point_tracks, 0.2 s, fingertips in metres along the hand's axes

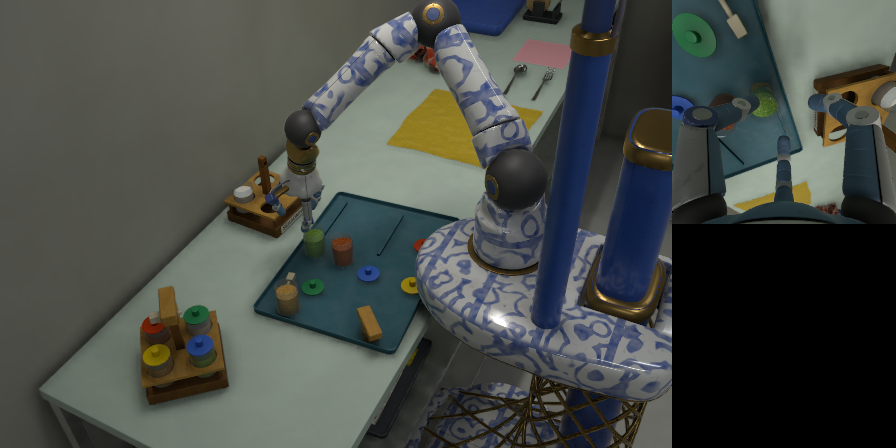R -81 -23 1593, -7 66 75, -31 -73 61, 63, tips 0 -40 146, 34 20 146, -34 20 146. Base. Camera 1927, -7 -77 -63
0: (300.2, 174.9, 1.503)
1: (304.0, 226.4, 1.567)
2: (293.5, 199.8, 1.618)
3 thumb: (0.000, -0.040, 0.146)
4 index: (0.034, 0.020, 0.146)
5 middle: (-0.034, 0.020, 0.146)
base: (0.000, 0.000, 0.000)

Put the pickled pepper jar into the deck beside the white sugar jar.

0: (312.7, 176.3, 1.506)
1: (314.0, 229.1, 1.565)
2: (305.0, 202.9, 1.619)
5 middle: (-0.035, 0.020, 0.146)
